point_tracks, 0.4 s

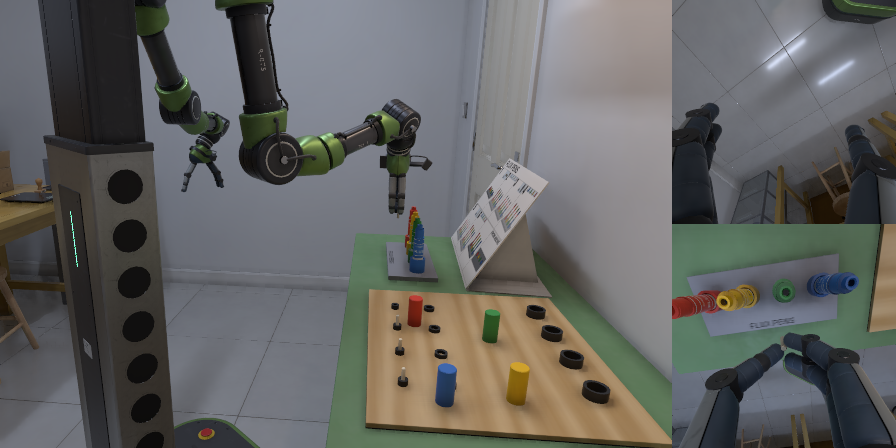R 156 -43 1226, -1 97 23, -12 22 -97, 0, tips 0 -9 145, 12 8 147, -12 7 146. L -498 -143 1768, -2 97 26, -70 17 -69, 126, tips 0 75 145, 12 -74 147, -12 -74 147. Base. Camera 433, 2 -97 -26
0: (397.1, 160.0, 1.199)
1: (395.3, 205.7, 1.236)
2: (395.3, 207.2, 1.217)
3: (0.000, -0.009, 0.145)
4: (0.012, 0.008, 0.147)
5: (-0.012, 0.007, 0.146)
10: (200.1, 152.6, 1.737)
11: (183.7, 187.1, 1.718)
12: (218.8, 182.7, 1.818)
13: (0.000, 0.075, 0.145)
14: (0.012, -0.074, 0.147)
15: (-0.012, -0.074, 0.147)
base: (0.000, 0.000, 0.000)

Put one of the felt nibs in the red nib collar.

0: (411.1, 147.8, 1.291)
1: (409.6, 190.7, 1.327)
2: (409.8, 191.8, 1.308)
3: (0.000, -0.008, 0.145)
4: (0.012, 0.007, 0.146)
10: (200.1, 152.6, 1.737)
11: (183.6, 187.1, 1.718)
12: (218.8, 182.6, 1.818)
